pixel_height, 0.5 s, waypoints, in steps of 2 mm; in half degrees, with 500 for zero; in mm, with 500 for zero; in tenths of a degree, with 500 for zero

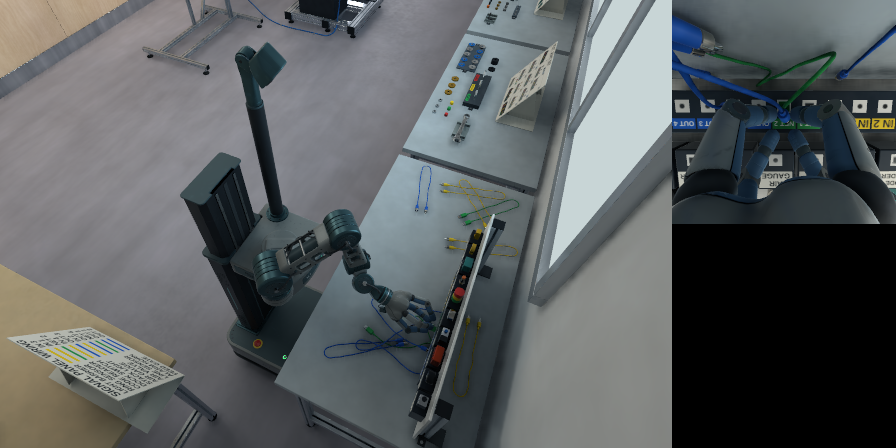R 300 1296 535, 85 34 -40, 52 -66 54, 28, tips 0 -25 157, 25 0 157, 0 21 156, -22 0 156. Base. Camera 1385, -1 81 59, 100 1 0

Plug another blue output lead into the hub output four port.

R427322044500500500493t500504500i499500500m500497502r504500502 B500500500
